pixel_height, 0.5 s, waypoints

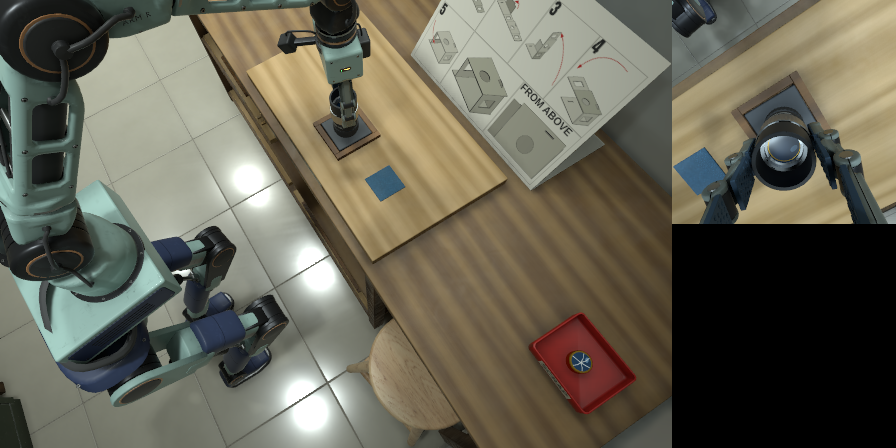R -44 696 519, -1 100 0, -25 0 97, 54. Base. Camera 811, -8 93 36, 100 8 0

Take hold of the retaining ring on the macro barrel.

R343104115500624500491 B500500500
